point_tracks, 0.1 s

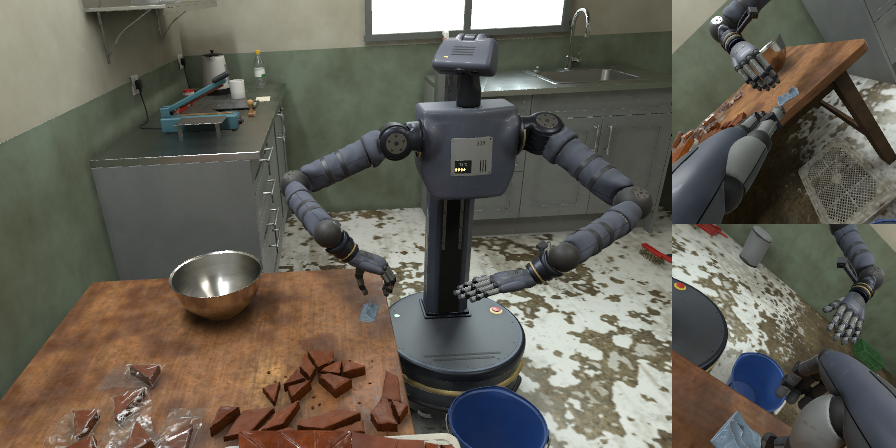R 110 178 1406, 15 90 42, 99 -14 -4, 39, tips 15 17 125, 21 70 125, 4 71 125, -12 72 122, -28 73 109. L 414 218 1350, -23 87 43, 97 26 0, 30, tips 56 -104 74, 27 -143 97, 4 -154 102, -18 -145 98, -40 -123 85. Camera 1433, -5 -91 -42
0: (369.8, 249.7, 1.356)
1: (364.5, 289.5, 1.407)
2: (385.7, 286.5, 1.404)
3: (0.015, 0.017, 0.125)
4: (0.021, 0.070, 0.125)
5: (0.004, 0.071, 0.125)
6: (-0.012, 0.072, 0.122)
7: (-0.028, 0.073, 0.109)
10: (509.1, 267.7, 1.298)
11: (501.1, 308.2, 1.350)
12: (482.9, 303.3, 1.350)
13: (0.056, -0.104, 0.074)
14: (0.027, -0.143, 0.097)
15: (0.004, -0.154, 0.102)
16: (-0.018, -0.145, 0.098)
17: (-0.040, -0.123, 0.085)

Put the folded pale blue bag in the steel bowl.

0: (370.7, 250.7, 1.357)
1: (365.5, 290.4, 1.408)
2: (386.5, 287.5, 1.405)
3: (0.015, 0.017, 0.124)
4: (0.021, 0.069, 0.125)
5: (0.004, 0.070, 0.125)
6: (-0.012, 0.070, 0.122)
7: (-0.028, 0.072, 0.109)
10: (509.1, 267.7, 1.298)
11: (501.0, 308.1, 1.350)
12: (482.9, 303.3, 1.350)
13: (0.055, -0.104, 0.074)
15: (0.004, -0.156, 0.100)
17: (-0.040, -0.123, 0.084)
